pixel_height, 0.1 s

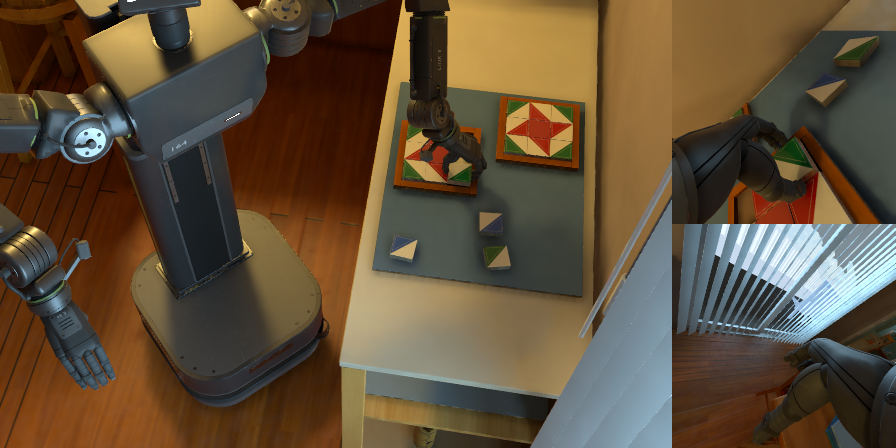R -389 1291 556, 0 100 0, 58 0 -82, 81, tips 13 -10 103, 18 89 104, 3 90 105, -11 90 102, -24 88 86. L 261 1635 1130, -6 100 2, -99 -6 14, 46, tips 13 -9 104, 20 -68 105, 6 -68 105, -8 -35 47, -18 -35 43. Base. Camera 1677, -1 85 52, 100 1 0

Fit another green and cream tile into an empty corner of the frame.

R092351386500500500500 L461172041501500509485t500492500i500504500m500505499r500501501l500500500 B500500500
